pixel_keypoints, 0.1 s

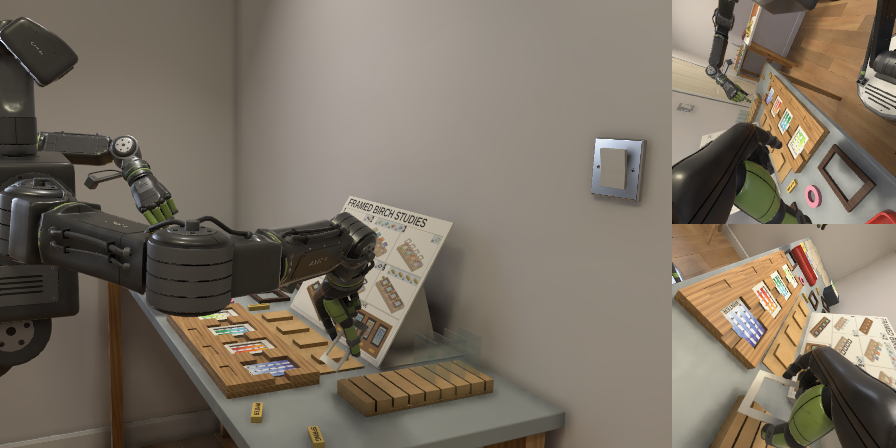R 13 193 1119, 27 92 29, -43 -15 89, 41, tips 16 9 125, 15 85 126, 6 44 69, -10 41 60, -21 40 55. L -396 26 1561, 38 87 31, -35 -17 92, 64, tips 15 7 124, 15 -100 125, 6 -44 75, -10 -40 66, -22 -39 59. Base. Camera 461, 3 -99 -16

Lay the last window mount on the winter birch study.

R484570515500678514488666502t500503500i500497500m500500500r501500500l500500500 L303447500326511498330521502t500500500m500500500r500500500l500500500 B500500500
